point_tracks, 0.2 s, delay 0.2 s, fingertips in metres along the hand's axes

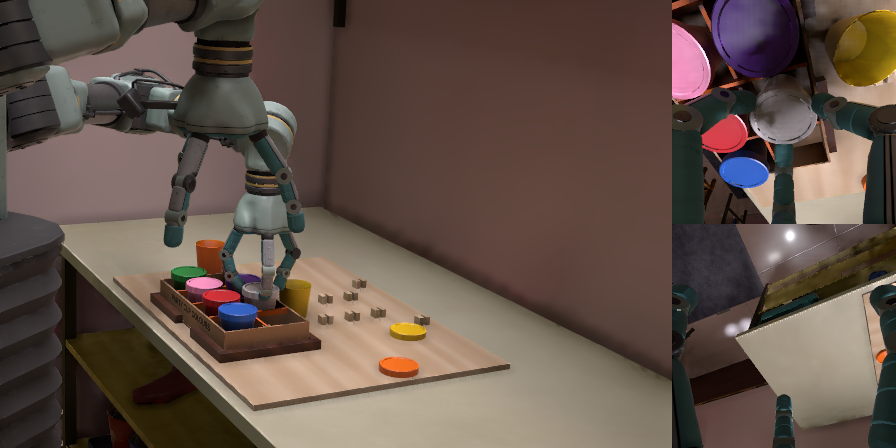R -123 -7 1155, -6 97 25, 42 -20 88, 142, tips 0 -82 147, 71 41 147, -71 41 147. L -114 95 1702, -5 97 25, 74 -13 66, 49, tips 0 33 145, 30 -16 145, -26 -15 145. Base. Camera 598, 6 -97 -25
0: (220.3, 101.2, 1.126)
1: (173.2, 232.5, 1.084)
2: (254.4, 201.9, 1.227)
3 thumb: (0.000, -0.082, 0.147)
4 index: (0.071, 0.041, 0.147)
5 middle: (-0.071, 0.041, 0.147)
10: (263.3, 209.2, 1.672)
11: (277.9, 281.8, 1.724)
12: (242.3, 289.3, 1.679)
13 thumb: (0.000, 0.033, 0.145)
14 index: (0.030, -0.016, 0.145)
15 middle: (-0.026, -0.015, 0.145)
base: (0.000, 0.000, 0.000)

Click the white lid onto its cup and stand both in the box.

0: (220.2, 101.6, 1.125)
1: (173.1, 233.1, 1.083)
2: (254.4, 202.3, 1.226)
10: (263.3, 214.4, 1.674)
11: (274.0, 287.6, 1.722)
12: (246.3, 293.5, 1.686)
13 thumb: (0.001, 0.007, 0.135)
14 index: (-0.002, 0.003, 0.128)
15 middle: (0.003, 0.001, 0.128)
